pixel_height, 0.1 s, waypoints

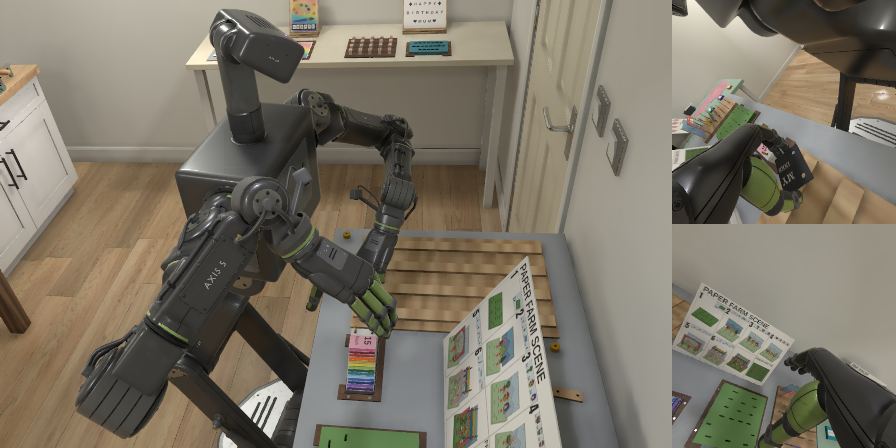R -27 649 601, 0 100 0, 96 0 -30, 96, tips 15 -12 123, 21 106 124, 4 106 125, -13 107 122, -28 104 102. L 4 975 987, 0 100 -1, 59 1 81, 55, tips 15 -11 124, 24 -81 126, 6 -80 126, -10 -41 60, -22 -41 55. Base. Camera 1069, -5 63 78, 100 7 0

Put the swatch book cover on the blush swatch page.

R349310420 L365300094500548500485t500496500i500502500m500501500r500500500l500500500 B500500500
